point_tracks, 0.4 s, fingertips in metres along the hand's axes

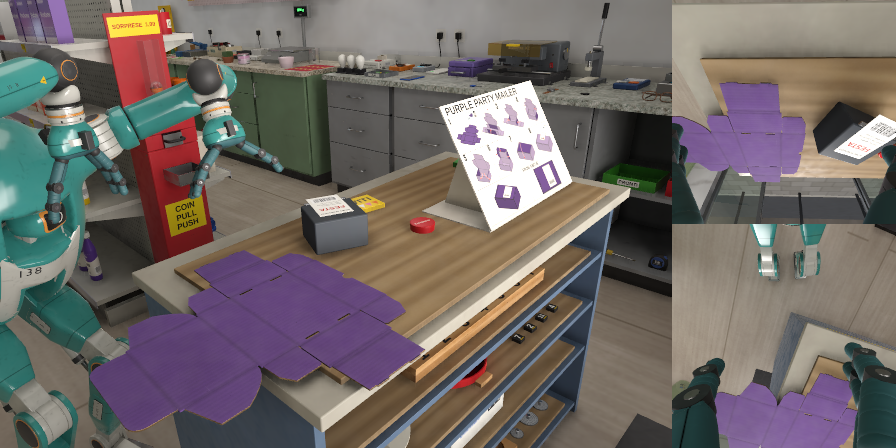R -462 -44 953, 5 91 41, 42 -39 82, 126, tips 0 -75 146, 12 74 147, -12 74 147. L -200 -79 1076, 29 95 11, 76 -30 58, 126, tips 0 102 125, 12 -102 129, -12 -102 129. Base. Camera 513, -5 -91 -41
0: (70.6, 136.1, 0.905)
1: (53.1, 213.9, 0.894)
2: (117.6, 186.4, 1.013)
3 thumb: (0.000, -0.075, 0.146)
4 index: (0.012, 0.074, 0.147)
5 middle: (-0.012, 0.074, 0.147)
10: (221.5, 129.9, 1.062)
11: (268.6, 176.6, 1.118)
12: (208.5, 194.6, 1.033)
13 thumb: (0.000, 0.102, 0.125)
14 index: (0.012, -0.102, 0.129)
15 middle: (-0.012, -0.102, 0.129)
base: (0.000, 0.000, 0.000)

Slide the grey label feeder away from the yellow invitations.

0: (70.6, 136.4, 0.904)
1: (53.1, 214.3, 0.893)
2: (117.6, 186.7, 1.013)
10: (221.6, 130.1, 1.062)
11: (268.7, 176.8, 1.117)
12: (208.5, 194.8, 1.033)
base: (-0.005, 0.023, -0.026)
